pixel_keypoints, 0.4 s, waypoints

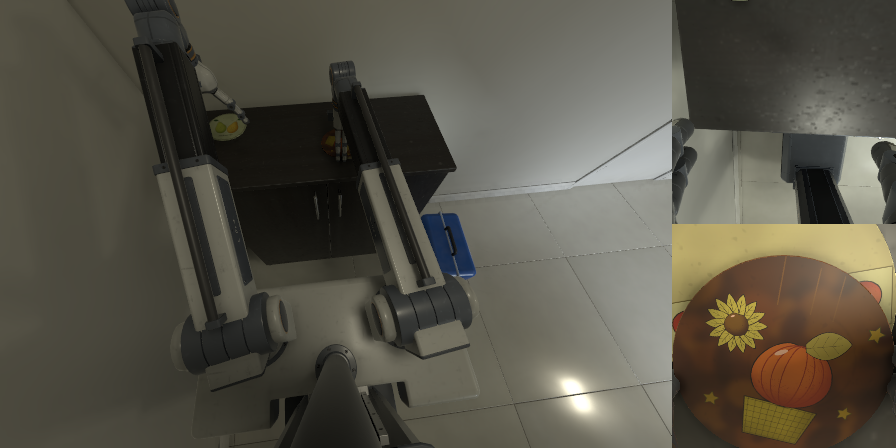R 18 -310 850, 0 45 89, 1 89 -45, 126, tips 0 -83 141, 12 82 142, -12 82 142. L -329 -284 620, 0 44 90, 99 -10 5, 126, tips 0 75 145, 12 -74 147, -12 -74 147. Camera 635, 0 -44 -90

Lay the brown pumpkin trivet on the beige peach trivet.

R504333495503356496504398496t500497497i500503497m500503497 L356279500
